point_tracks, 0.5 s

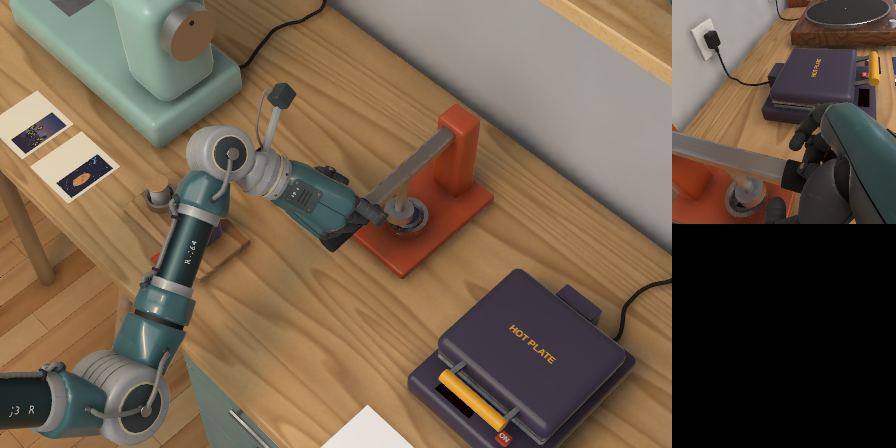R 37 -38 1506, 51 0 86, 69 59 -42, 31, tips 16 16 107, 16 79 108, 6 44 74, -10 40 66, -21 39 59. Camera 1378, -2 -56 -83
0: (315.0, 192.9, 1.403)
1: (349.1, 184.3, 1.517)
2: (375.5, 206.0, 1.496)
3: (0.016, 0.016, 0.107)
4: (0.016, 0.079, 0.108)
5: (0.006, 0.044, 0.074)
6: (-0.010, 0.040, 0.066)
7: (-0.021, 0.039, 0.059)

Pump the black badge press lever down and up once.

0: (315.8, 214.0, 1.442)
1: (351.4, 199.6, 1.554)
2: (377.3, 221.1, 1.533)
3: (0.016, 0.015, 0.107)
6: (-0.010, 0.041, 0.066)
7: (-0.020, 0.039, 0.060)
